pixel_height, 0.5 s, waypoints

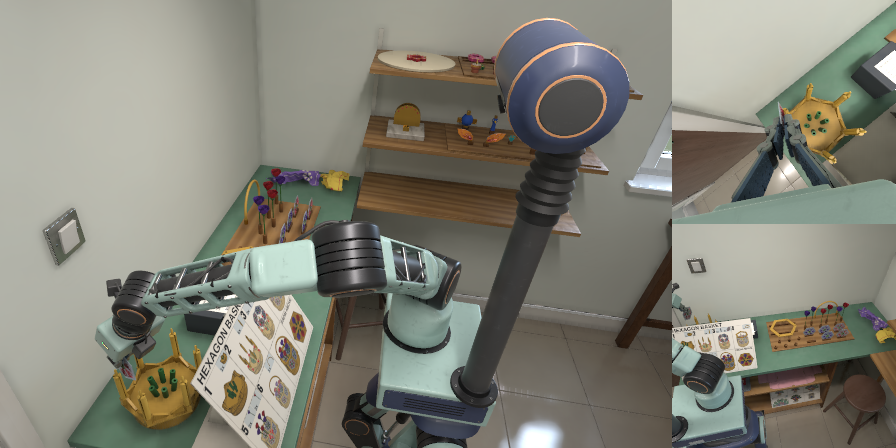R -397 740 586, -41 87 28, 56 0 83, 4. Base. Camera 970, 3 55 83, 100 -6 0

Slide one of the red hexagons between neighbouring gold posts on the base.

R125372181501500500496 B500500500
